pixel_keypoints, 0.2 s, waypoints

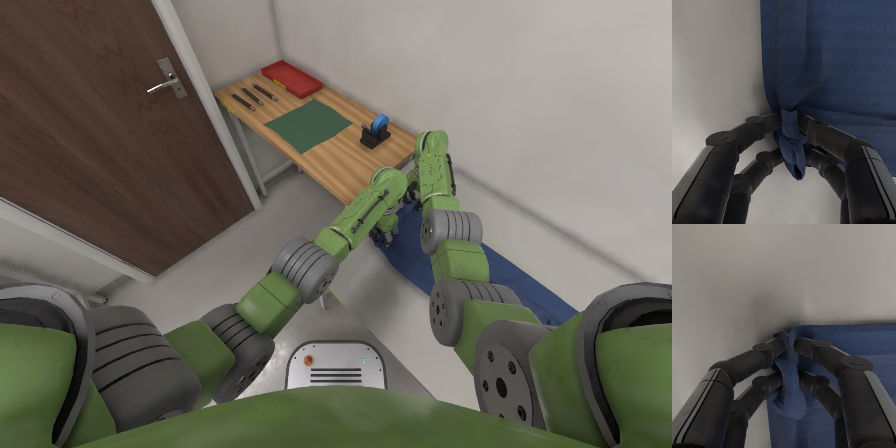R 285 -81 881, 6 56 82, 71 56 -43, 6, tips 18 -6 147, 18 16 147, -18 18 147, -18 -6 148. L 146 40 806, 6 57 82, 72 55 -43, 10, tips 19 17 147, 18 -9 147, -18 -2 147, -18 26 146. Base. Head 0 58. Camera 723, 0 -53 -85

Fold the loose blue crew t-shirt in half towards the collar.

R583434506573466502576470507t500519490i500474488m500475488r500523485 L545487507543521509539515503t500481491i500524486m500523484r500476491 B500500500 E500500
